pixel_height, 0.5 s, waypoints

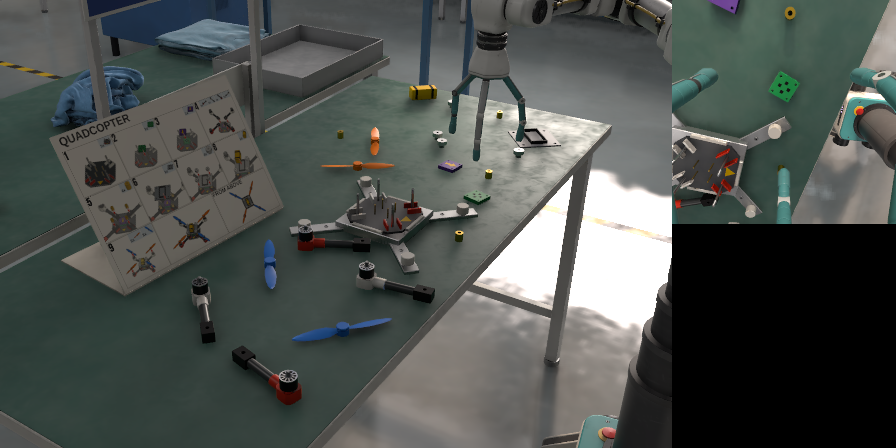R 308 678 1580, 0 100 0, 68 0 -74, 152, tips 0 -82 200, 71 41 200, -71 41 200. Base. Camera 817, 0 49 87, 100 0 0

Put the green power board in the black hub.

R480161088500500500459t500522500i482489500m519489500
